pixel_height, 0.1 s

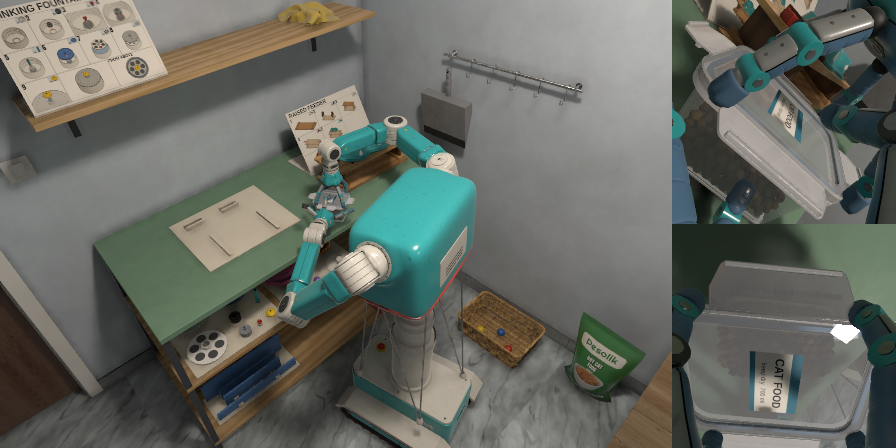R -91 1078 1479, -1 100 1, 52 2 -86, 126, tips 0 -71 123, 61 0 126, 0 77 120, -77 0 120. L -104 1089 1429, 25 10 96, 2 -99 10, 65, tips 0 40 120, 93 0 111, 0 -39 118, -93 0 111. Base. Camera 1167, -5 64 77, 100 7 0

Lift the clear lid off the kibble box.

R332196089495500499452t500518504i468501500m499461507r540501507 L330204080501500500501t500499500i502500497m500499502r496500496 B500500500
